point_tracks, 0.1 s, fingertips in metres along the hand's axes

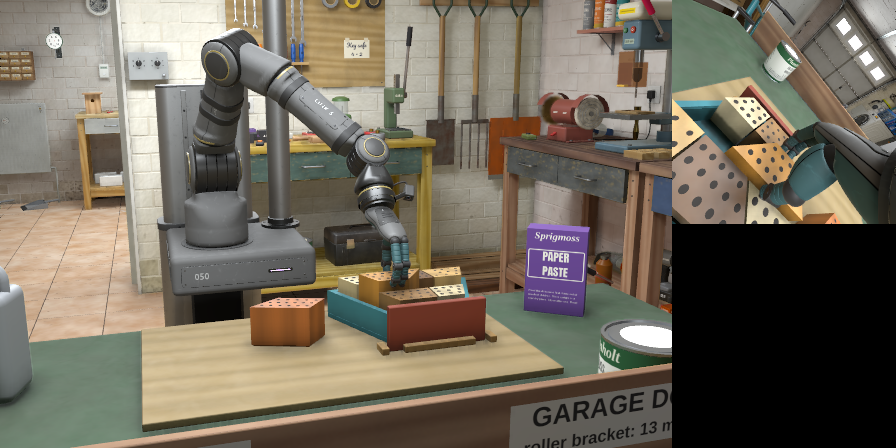R 95 86 1188, -1 98 19, 27 19 -94, 43, tips 13 12 105, 18 67 105, 3 68 106. Base. Camera 1286, -1 -98 -21
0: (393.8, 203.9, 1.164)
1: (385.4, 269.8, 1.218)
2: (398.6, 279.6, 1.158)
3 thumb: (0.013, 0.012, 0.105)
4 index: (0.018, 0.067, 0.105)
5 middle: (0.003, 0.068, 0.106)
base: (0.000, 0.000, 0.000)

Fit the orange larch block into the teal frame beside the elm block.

0: (393.1, 208.1, 1.166)
1: (386.2, 274.9, 1.212)
2: (396.3, 282.5, 1.166)
3 thumb: (0.014, 0.032, 0.101)
4 index: (0.017, 0.054, 0.103)
5 middle: (0.003, 0.060, 0.104)
